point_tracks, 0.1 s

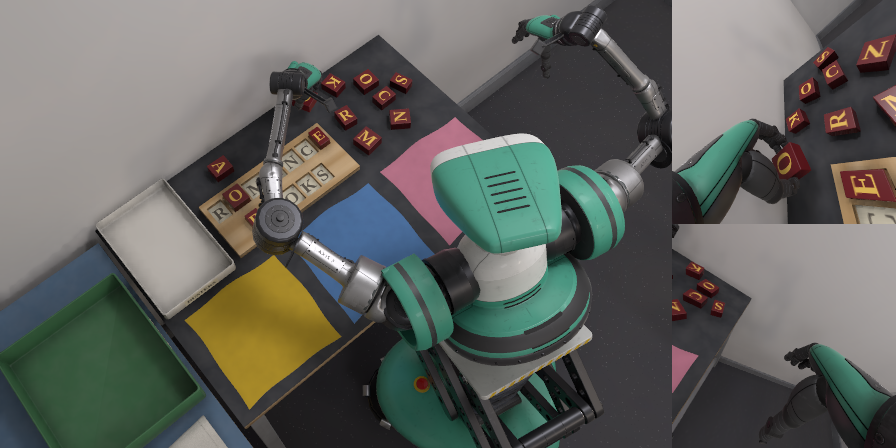R 455 -392 1662, 4 44 90, -47 -79 40, 96, tips 15 -12 123, 21 106 124, 4 106 125, -13 107 122, -28 104 102. L -76 -312 1756, -16 34 93, -45 81 -38, 41, tips 15 -18 125, 23 -74 125, 7 -74 125, -11 -43 56, -22 -42 51. Base. Camera 1520, -4 -44 -90
0: (542.2, 18.8, 1.554)
1: (545.3, 72.1, 1.639)
2: (516.4, 37.5, 1.685)
3: (0.015, -0.012, 0.123)
4: (0.021, 0.106, 0.124)
5: (0.004, 0.106, 0.125)
6: (-0.013, 0.107, 0.122)
7: (-0.028, 0.104, 0.102)
10: (310.4, 69.5, 1.645)
11: (298.2, 105.1, 1.745)
12: (309.8, 86.8, 1.768)
13: (0.015, -0.018, 0.125)
14: (0.023, -0.074, 0.125)
15: (0.007, -0.074, 0.125)
16: (-0.011, -0.043, 0.056)
17: (-0.022, -0.042, 0.051)
base: (0.000, 0.000, 0.000)

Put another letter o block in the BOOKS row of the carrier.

0: (542.2, 18.8, 1.554)
1: (545.3, 72.1, 1.639)
2: (516.4, 37.6, 1.685)
10: (310.4, 71.5, 1.640)
11: (300.2, 106.8, 1.739)
12: (306.6, 92.1, 1.758)
13: (0.016, -0.036, 0.121)
14: (0.022, -0.064, 0.123)
15: (0.006, -0.065, 0.123)
16: (-0.011, -0.044, 0.055)
17: (-0.021, -0.041, 0.052)
